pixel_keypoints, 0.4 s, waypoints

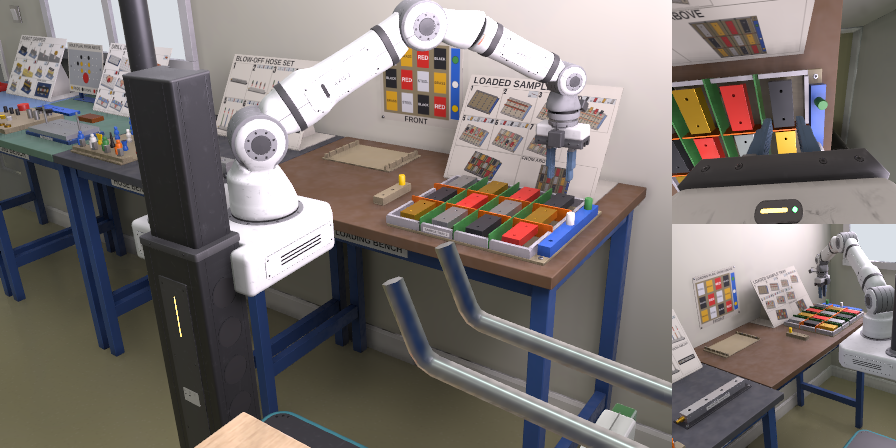R 525 -117 1618, 8 91 40, 77 20 -60, 34. Base. Camera 673, -6 -92 -40

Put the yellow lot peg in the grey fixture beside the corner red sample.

R663341545652410543672415544 B500500500
